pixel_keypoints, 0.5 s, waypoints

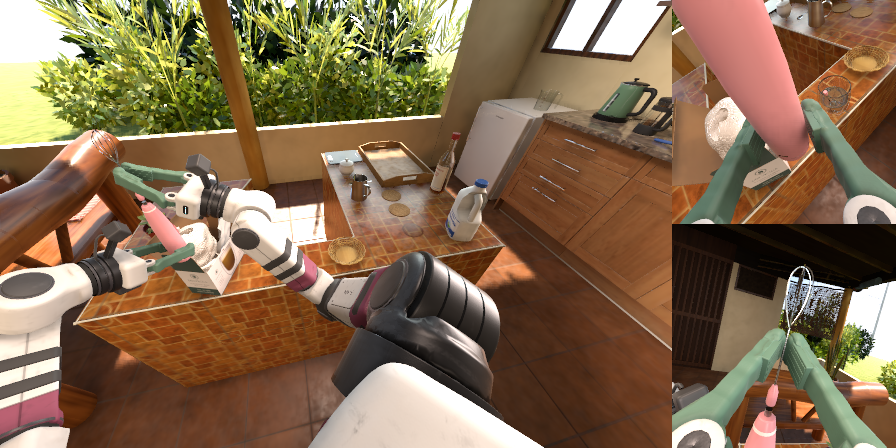R -345 -81 371, -92 -28 -29, -4 -67 74, 1. L -347 53 496, 35 -24 90, 92 26 -29, 32. Camera 660, 0 -74 -67

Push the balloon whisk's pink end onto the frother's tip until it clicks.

R373469525294441533301434522 L275569498346536508340532489
